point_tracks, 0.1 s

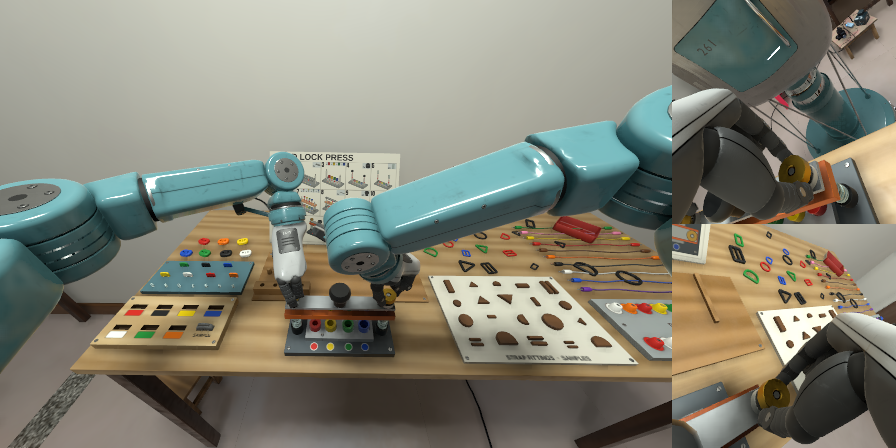R 102 135 424, -1 81 59, 87 -29 41, 12, tips 13 27 124, 15 63 125, 7 45 63. L -83 134 425, 1 82 58, -27 -55 79, 13, tips 16 -26 124, 15 -63 125, 7 -45 62. Base. Head 0 35. Camera 496, 0 -81 -58
0: (400.3, 246.8, 0.354)
1: (382.1, 297.7, 0.418)
2: (395.2, 290.6, 0.431)
3: (0.013, 0.027, 0.124)
4: (0.015, 0.063, 0.125)
5: (0.007, 0.045, 0.063)
10: (282.4, 245.6, 0.356)
11: (290.5, 286.8, 0.438)
12: (292.5, 300.7, 0.412)
13: (0.016, -0.026, 0.124)
14: (0.015, -0.063, 0.125)
15: (0.007, -0.045, 0.062)
base: (0.000, 0.000, 0.000)
head: (-0.001, 0.620)

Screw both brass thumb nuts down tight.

0: (399.8, 246.3, 0.353)
1: (384.0, 294.9, 0.422)
2: (394.0, 293.0, 0.425)
3: (0.018, 0.051, 0.117)
4: (0.019, 0.044, 0.118)
5: (0.007, 0.044, 0.063)
10: (283.0, 246.5, 0.353)
11: (292.1, 290.0, 0.431)
12: (290.1, 298.9, 0.415)
13: (0.018, -0.050, 0.117)
14: (0.018, -0.043, 0.118)
15: (0.007, -0.045, 0.063)
head: (-0.002, 0.622)
